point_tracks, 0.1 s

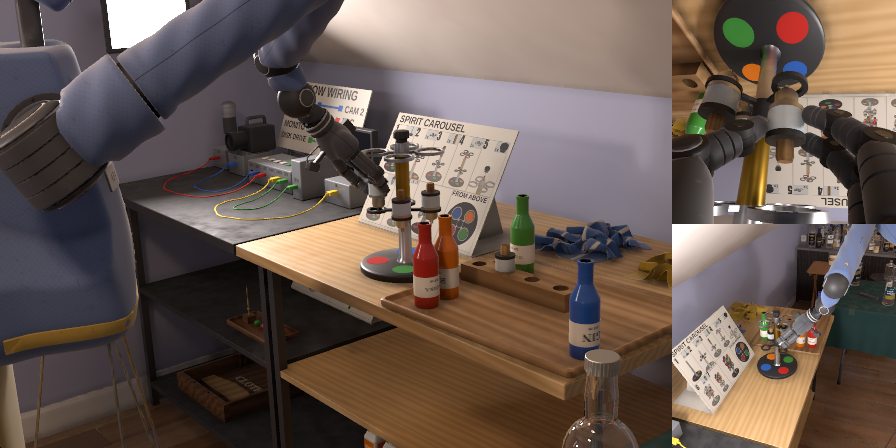R 83 -86 2005, 61 62 50, -47 -22 85, 32, tips 0 -27 176, 15 27 178, -15 28 178. Base. Camera 663, -6 -96 -27
0: (339.5, 145.4, 1.945)
1: (380.1, 184.7, 1.982)
2: (367.6, 180.3, 2.027)
3: (0.000, -0.027, 0.176)
4: (0.015, 0.027, 0.178)
5: (-0.015, 0.028, 0.178)
base: (0.000, 0.000, 0.000)

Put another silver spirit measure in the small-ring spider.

0: (339.1, 146.2, 1.947)
1: (377.8, 184.9, 1.990)
2: (369.0, 181.7, 2.022)
3: (0.000, -0.018, 0.173)
4: (0.015, 0.020, 0.176)
5: (-0.015, 0.021, 0.176)
